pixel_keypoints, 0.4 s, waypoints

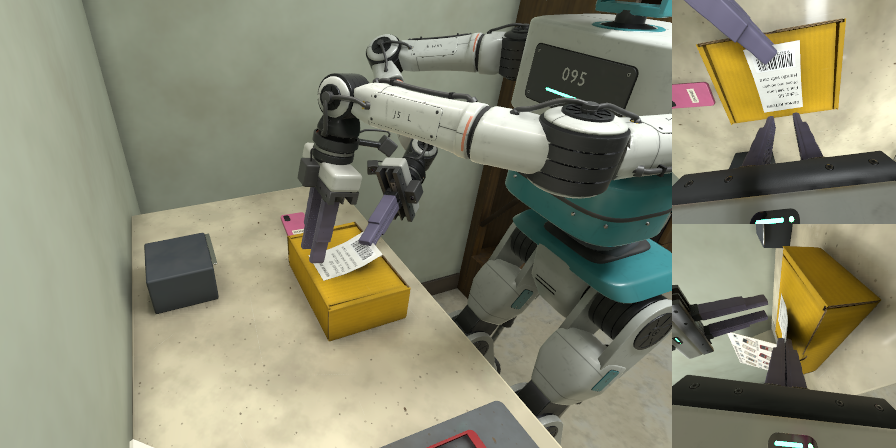R 59 31 775, -47 70 -54, 33 71 63, 0. L -39 42 721, -20 86 46, 38 51 -77, 32. Base. Camera 540, 1 -84 -54

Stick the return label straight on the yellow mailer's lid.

R557461501528516495534535507 L490462524481567523471541521
